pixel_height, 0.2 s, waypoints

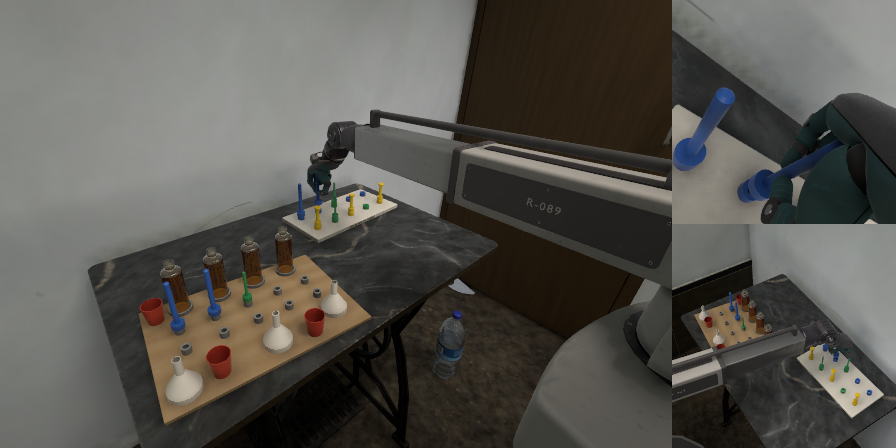R -49 423 961, 3 100 -4, -58 5 81, 0, tips 18 37 103, 19 57 104, 7 33 70, -8 29 64, -17 31 56. Base. Camera 499, 1 48 88, 100 -1 0

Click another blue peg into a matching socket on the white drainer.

R318196069501500502500t500502498i501495497m500500501r500500499l500500500 B501500500
